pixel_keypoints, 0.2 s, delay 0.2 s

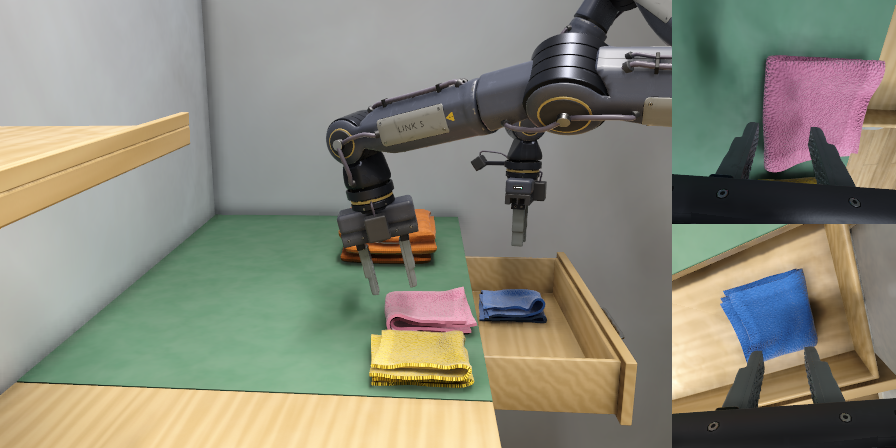R 360 27 1395, -1 98 19, 37 -17 91, 37. L 85 86 1060, 25 94 22, 96 -22 -14, 46. Base. Camera 1192, -2 -97 -25

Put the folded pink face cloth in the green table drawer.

R684429500 L535506509577610509534624509 B500500500
